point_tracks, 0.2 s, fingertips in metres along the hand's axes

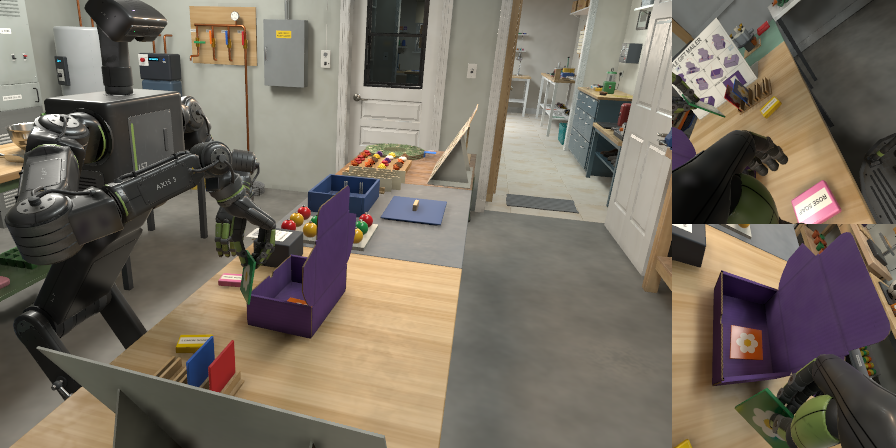R -176 74 1033, -12 98 13, 85 3 53, 0, tips 16 39 124, 21 55 125, 3 52 125, -13 49 122, -28 49 109. L -279 55 1314, -3 94 34, 10 -34 94, 68, tips 15 -5 125, 21 -88 126, 4 -88 125, -12 -89 121, -27 -89 109. Base. Camera 617, 3 -94 -34
0: (254.5, 201.1, 1.017)
1: (243.8, 259.5, 1.028)
2: (253.0, 259.4, 1.038)
3 thumb: (0.016, 0.039, 0.124)
4 index: (0.021, 0.055, 0.125)
5 middle: (0.003, 0.052, 0.125)
6 ring: (-0.013, 0.049, 0.122)
7 little: (-0.028, 0.049, 0.109)
10: (225.0, 200.1, 1.272)
11: (232.0, 238.1, 1.355)
12: (221.9, 251.0, 1.272)
13 thumb: (0.015, -0.005, 0.125)
14 index: (0.021, -0.088, 0.126)
15 middle: (0.004, -0.088, 0.125)
16 ring: (-0.012, -0.089, 0.121)
17 little: (-0.027, -0.089, 0.109)
base: (0.000, 0.000, 0.000)

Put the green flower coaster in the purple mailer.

0: (271.1, 195.8, 1.065)
1: (261.3, 252.2, 1.068)
2: (269.1, 252.0, 1.083)
3 thumb: (0.014, 0.053, 0.119)
4 index: (0.020, 0.045, 0.121)
5 middle: (0.004, 0.049, 0.122)
6 ring: (-0.012, 0.046, 0.120)
10: (225.0, 200.0, 1.273)
11: (232.1, 238.0, 1.355)
12: (221.9, 250.9, 1.273)
13 thumb: (0.015, -0.004, 0.125)
14 index: (0.021, -0.089, 0.126)
17 little: (-0.027, -0.091, 0.108)
